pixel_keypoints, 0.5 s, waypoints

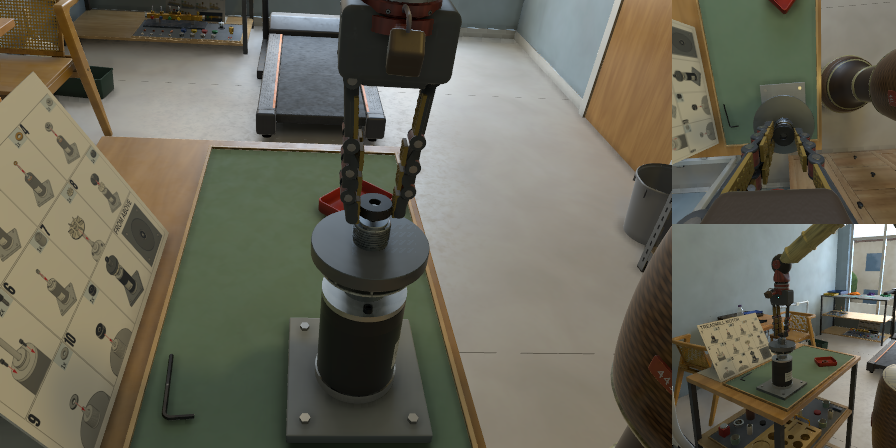R 39 -28 557, -7 82 58, 100 5 5, 32. Base. Camera 568, 6 -82 -57

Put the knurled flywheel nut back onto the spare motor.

R554279504535450519545466488 B500500500
